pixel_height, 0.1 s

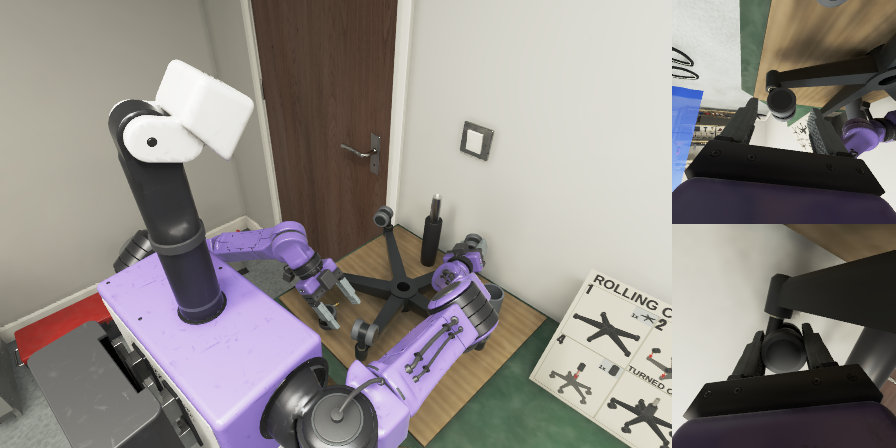R 372 775 875, 52 18 84, -80 44 40, 49. L -4 738 613, 56 77 -31, 62 -14 77, 70. Base. Camera 904, -2 62 79, 100 3 0

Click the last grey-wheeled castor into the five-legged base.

R472245129501501502490 L337307162530519510500 B500500500
